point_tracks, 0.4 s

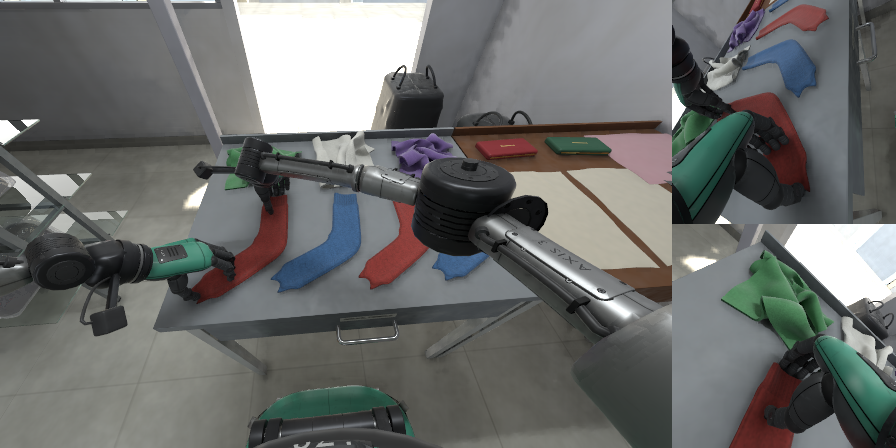R -172 -62 632, -1 65 76, -11 -76 64, 53, tips 15 13 124, 21 82 126, 4 80 125, -12 80 122, -28 83 110. L -250 122 480, 0 62 78, -77 50 -40, 54, tips 15 -12 124, 21 -80 126, 4 -80 125, -12 -81 122, -27 -82 109. Base. Head -5 42. Camera 1267, 1 -63 -77
0: (260.0, 161.6, 0.540)
1: (269.4, 209.6, 0.609)
2: (271.2, 190.6, 0.655)
3: (0.015, 0.013, 0.124)
4: (0.021, 0.082, 0.126)
5: (0.004, 0.080, 0.125)
6: (-0.012, 0.080, 0.122)
7: (-0.028, 0.083, 0.110)
10: (181.1, 252.2, 0.386)
11: (193.1, 294.8, 0.465)
12: (228.7, 272.7, 0.495)
13: (0.015, -0.012, 0.124)
14: (0.021, -0.080, 0.126)
15: (0.004, -0.080, 0.125)
16: (-0.012, -0.081, 0.122)
17: (-0.027, -0.082, 0.109)
base: (0.000, 0.000, 0.000)
head: (-0.087, 0.734)

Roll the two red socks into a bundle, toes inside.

0: (260.3, 164.4, 0.541)
1: (270.0, 210.3, 0.613)
2: (271.5, 194.8, 0.651)
3: (0.015, 0.020, 0.124)
4: (0.021, 0.074, 0.126)
5: (0.004, 0.072, 0.125)
6: (-0.012, 0.073, 0.122)
7: (-0.028, 0.077, 0.110)
10: (185.2, 251.4, 0.391)
11: (201.8, 290.3, 0.475)
12: (226.5, 275.0, 0.495)
13: (0.015, -0.017, 0.124)
14: (0.021, -0.073, 0.126)
15: (0.004, -0.073, 0.125)
16: (-0.012, -0.073, 0.122)
17: (-0.027, -0.075, 0.109)
head: (-0.088, 0.736)
